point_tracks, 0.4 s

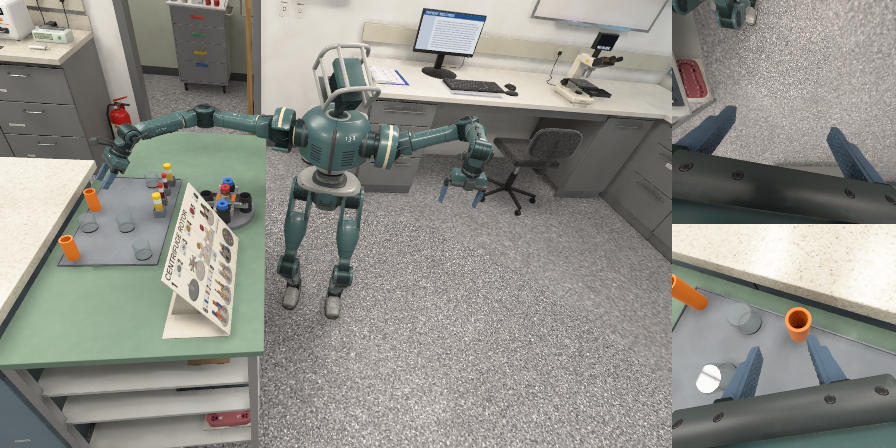R -865 -157 1385, -57 80 18, -64 -57 51, 54. L 434 -81 1327, -13 75 65, 99 16 2, 110. Base. Camera 1034, 13 -75 -65
0: (117.0, 153.6, 1.363)
1: (105.4, 185.8, 1.366)
2: (99.0, 175.6, 1.404)
10: (469.3, 172.1, 1.248)
11: (474.9, 203.2, 1.328)
12: (439.0, 197.4, 1.326)
base: (0.000, 0.000, 0.000)

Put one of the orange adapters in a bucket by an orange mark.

0: (102.6, 157.6, 1.344)
1: (87.1, 188.1, 1.353)
2: (86.5, 176.6, 1.399)
10: (469.3, 172.1, 1.248)
11: (474.9, 203.2, 1.328)
12: (439.0, 197.4, 1.325)
